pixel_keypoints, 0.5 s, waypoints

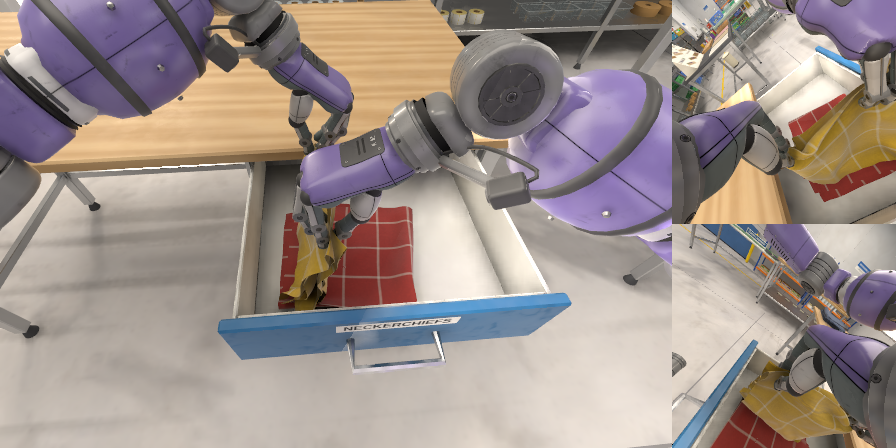R -13 14 367, -19 60 77, -98 -6 -20, 0, tips 14 35 125, 21 48 125, 5 50 126, -13 48 122. L -25 -112 465, -11 59 80, -99 -1 -13, 0, tips 15 -34 124, 21 -47 124, 5 -49 127, -13 -47 122. Base. Head -5 52. Camera 1150, 0 -62 -79

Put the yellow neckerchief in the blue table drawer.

R621492766584569704571568704t506543476i497476487m500486492r500500500 L578364703550447666562448665t506459479i497522487m500515492r500500500 B500500500 E499500
